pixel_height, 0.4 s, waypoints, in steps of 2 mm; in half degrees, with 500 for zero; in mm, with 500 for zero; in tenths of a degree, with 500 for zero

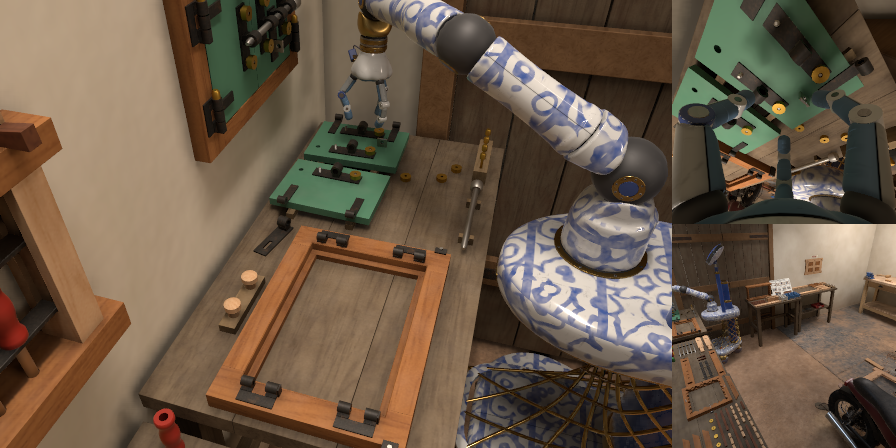R 67 642 1175, -5 99 -13, 100 4 -6, 72, tips 0 -45 147, 38 22 147, -38 22 147. Base. Camera 1557, -1 64 77, 100 1 0

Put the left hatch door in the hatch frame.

R356124457488437519504t500498500i502501500m498501500 B500500500
